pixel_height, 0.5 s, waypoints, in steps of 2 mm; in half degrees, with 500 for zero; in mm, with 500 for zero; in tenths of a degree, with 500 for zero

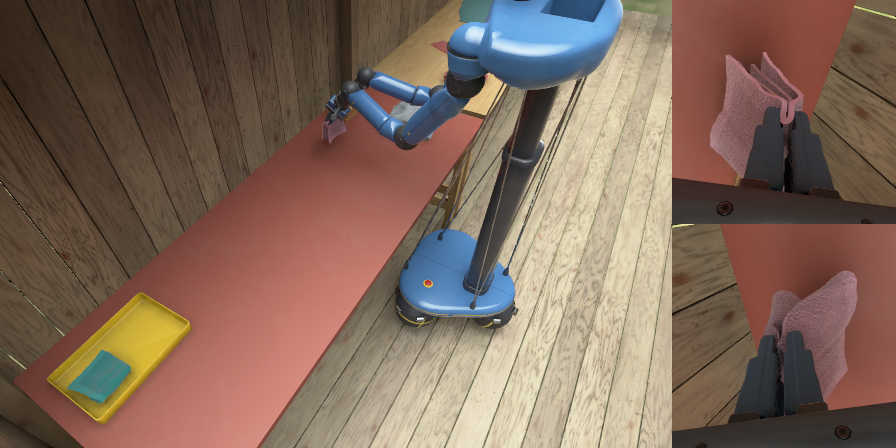R -16 1081 1740, -50 84 23, 72 55 -43, 9. L -64 1082 1660, -41 84 36, -74 -54 40, 9. Base. Camera 2055, -2 73 69, 100 3 0

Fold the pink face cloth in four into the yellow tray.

R328105487502508508496 L316115486502507508496 B500500500
